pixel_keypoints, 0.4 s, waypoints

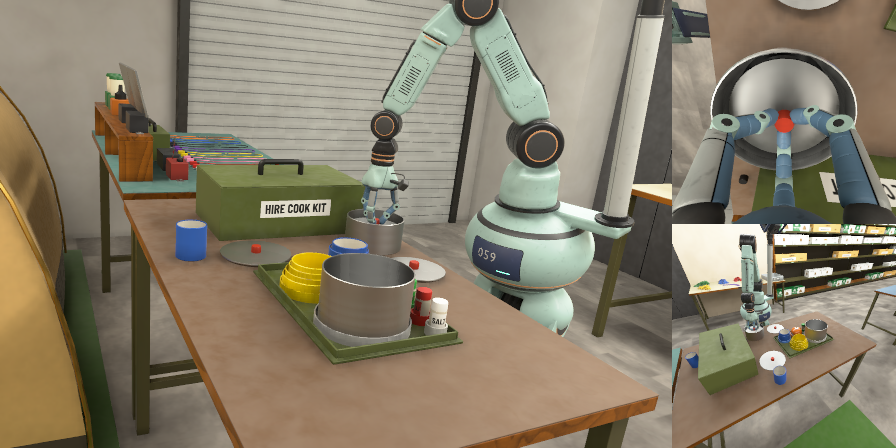R 105 -11 1555, -10 96 27, -99 -6 -13, 16, tips 0 -16 144, 14 8 144, -14 8 145. Base. Camera 490, 9 -95 -28

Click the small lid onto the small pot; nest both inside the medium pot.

R543424499547491500531489499t500495500i503502500m497502500 B500500500
